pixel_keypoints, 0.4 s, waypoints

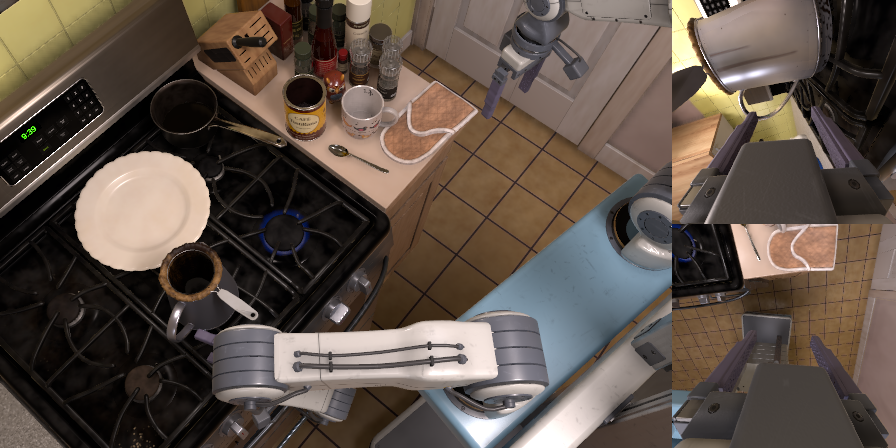R 295 -217 1080, -2 42 91, 79 -55 28, 80. L -227 221 1119, -91 -28 31, 8 61 79, 80. Camera 1246, 2 -42 -91

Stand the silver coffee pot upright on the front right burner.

R689241500 L392694521343676515330643526
